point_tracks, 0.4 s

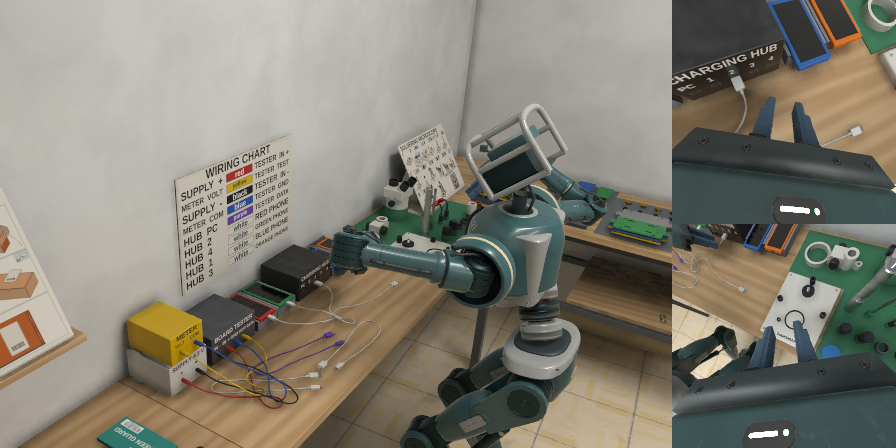R 456 -104 2212, -70 67 26, -7 -42 90, 26. L 37 143 2047, -29 41 87, 93 -12 36, 25. Base. Camera 1087, 4 -90 -43
0: (497.0, 167.6, 2.180)
1: (471.7, 194.8, 2.191)
2: (468.3, 189.6, 2.232)
10: (359.0, 254.7, 1.943)
11: (353.4, 267.8, 2.055)
12: (340.2, 269.9, 2.039)
base: (0.000, 0.000, 0.000)

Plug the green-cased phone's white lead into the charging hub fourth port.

0: (497.1, 167.5, 2.180)
1: (471.8, 194.7, 2.191)
2: (468.3, 189.5, 2.232)
10: (360.2, 253.6, 1.945)
11: (366.5, 267.8, 2.054)
12: (352.2, 266.8, 2.056)
